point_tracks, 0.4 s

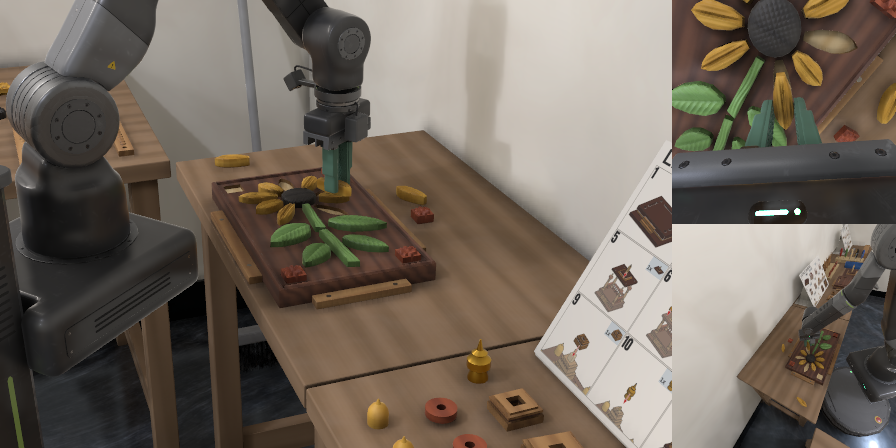R 2 -66 1516, 0 90 44, 58 -35 73, 21. Camera 679, 0 -90 -44
0: (336.7, 105.7, 1.464)
1: (328.6, 184.4, 1.501)
2: (344.0, 175.9, 1.531)

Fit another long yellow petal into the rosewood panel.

0: (333.4, 117.0, 1.473)
1: (326.9, 194.4, 1.512)
2: (339.7, 186.8, 1.538)
